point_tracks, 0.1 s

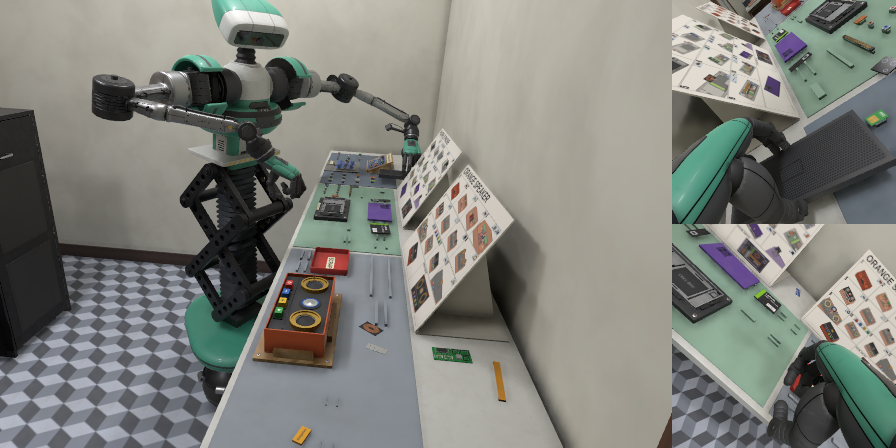R -140 -66 1274, -5 93 37, 100 2 10, 10, tips 18 29 107, 18 64 108, 6 44 74, -10 41 66, -21 39 60. L 294 -225 1933, -10 94 32, 3 -31 95, 63, tips 16 -7 125, 24 -83 126, 6 -88 125, -10 -40 60, -21 -40 54. Base. Camera 1347, 5 -93 -37
0: (286.0, 157.8, 1.229)
1: (280.1, 199.3, 1.273)
2: (290.7, 199.6, 1.276)
3: (0.018, 0.029, 0.107)
4: (0.018, 0.064, 0.108)
5: (0.006, 0.044, 0.074)
6: (-0.010, 0.041, 0.066)
7: (-0.021, 0.039, 0.060)
10: (408.0, 142.3, 1.895)
11: (402.8, 168.5, 1.972)
12: (404.9, 172.4, 1.893)
13: (0.016, -0.007, 0.125)
14: (0.024, -0.083, 0.126)
15: (0.006, -0.088, 0.125)
16: (-0.010, -0.040, 0.060)
17: (-0.021, -0.040, 0.054)
base: (0.000, 0.000, 0.000)

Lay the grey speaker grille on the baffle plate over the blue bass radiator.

0: (285.7, 157.7, 1.229)
1: (279.9, 199.3, 1.273)
2: (290.5, 199.5, 1.275)
3: (0.018, 0.030, 0.107)
4: (0.018, 0.063, 0.107)
10: (396.9, 138.1, 1.892)
11: (392.1, 164.8, 1.962)
12: (393.5, 167.8, 1.897)
13: (0.016, -0.021, 0.124)
14: (0.023, -0.077, 0.125)
15: (0.006, -0.077, 0.123)
16: (-0.010, -0.041, 0.057)
17: (-0.021, -0.041, 0.052)
